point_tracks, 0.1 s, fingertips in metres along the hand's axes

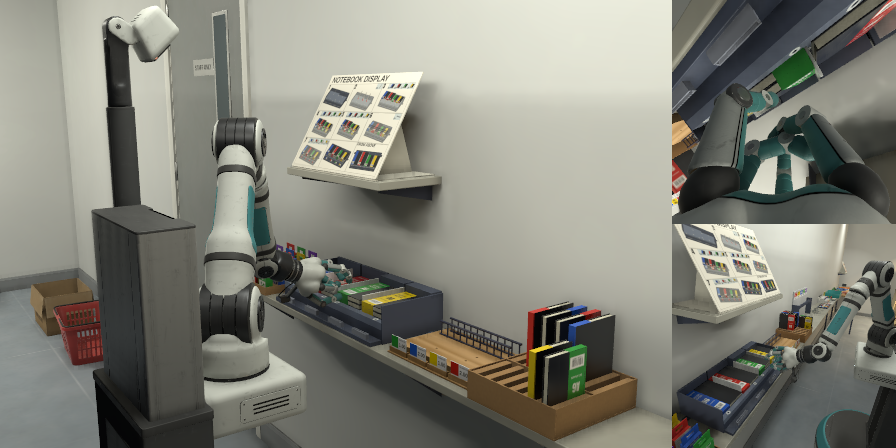R 13 169 1900, 77 31 56, 34 -94 5, 39, tips 0 -25 146, -15 4 116, 17 23 146, -17 23 146, 20 8 90. Base. Camera 637, -2 -98 -19
0: (304.4, 274.1, 1.833)
1: (336.2, 296.3, 1.899)
2: (343.6, 275.7, 1.902)
3 thumb: (0.000, -0.025, 0.146)
4 index: (-0.015, 0.004, 0.116)
5 middle: (0.017, 0.023, 0.146)
6 ring: (-0.017, 0.023, 0.146)
7 little: (0.020, 0.008, 0.090)
base: (0.000, 0.000, 0.000)

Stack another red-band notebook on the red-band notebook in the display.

0: (308.7, 267.7, 1.818)
1: (340.5, 293.9, 1.875)
2: (350.2, 274.1, 1.875)
4 index: (-0.018, 0.006, 0.112)
5 middle: (0.017, 0.022, 0.146)
6 ring: (-0.016, 0.022, 0.146)
7 little: (0.020, 0.007, 0.094)
